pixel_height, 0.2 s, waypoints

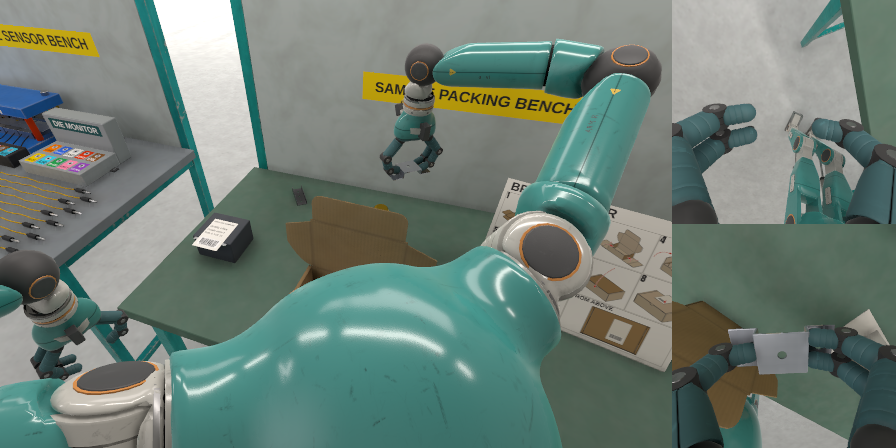R 158 454 712, -1 100 4, 93 0 36, 40, tips 0 -30 129, 12 26 130, -12 26 130. L -441 599 347, -10 99 10, 67 -1 74, 48, tips 0 33 129, 12 -32 131, -12 -32 131. Base. Camera 752, -1 65 76, 100 1 0

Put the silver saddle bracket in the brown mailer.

R399167326499508500485t500511496i500490497m500490496 L094352153500500500501t500500501i500499501m500500501
